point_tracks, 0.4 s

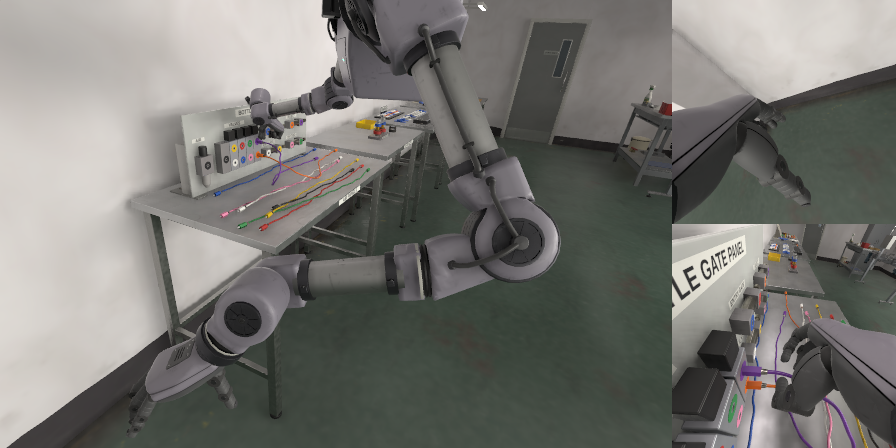R -296 -364 1509, -39 67 63, 68 -25 69, 12, tips 15 27 108, 22 65 109, 5 43 74, -11 40 66, -27 38 60. L -216 264 519, -6 89 45, 100 2 8, 96, tips 15 12 123, 26 -105 124, 5 -106 125, -16 -106 122, -40 -102 103. Base. Camera 542, 5 -89 -45
0: (273.9, 114.0, 1.434)
1: (263.1, 138.5, 1.498)
2: (269.1, 137.9, 1.520)
3: (0.015, 0.027, 0.108)
4: (0.022, 0.065, 0.109)
5: (0.005, 0.043, 0.074)
6: (-0.011, 0.040, 0.066)
7: (-0.027, 0.038, 0.060)
10: (177.2, 340.9, 0.466)
11: (229.0, 400.5, 0.524)
12: (148.1, 402.1, 0.515)
13: (0.015, 0.012, 0.123)
14: (0.026, -0.105, 0.124)
15: (0.005, -0.106, 0.125)
16: (-0.016, -0.106, 0.122)
17: (-0.040, -0.102, 0.103)
base: (0.000, 0.000, 0.000)

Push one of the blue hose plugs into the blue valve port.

0: (271.8, 114.9, 1.380)
1: (261.9, 142.9, 1.430)
2: (265.8, 141.2, 1.457)
3: (0.015, 0.028, 0.108)
4: (0.022, 0.065, 0.110)
6: (-0.012, 0.040, 0.066)
7: (-0.027, 0.037, 0.059)
10: (177.1, 340.9, 0.466)
11: (228.9, 400.5, 0.524)
12: (148.1, 402.1, 0.514)
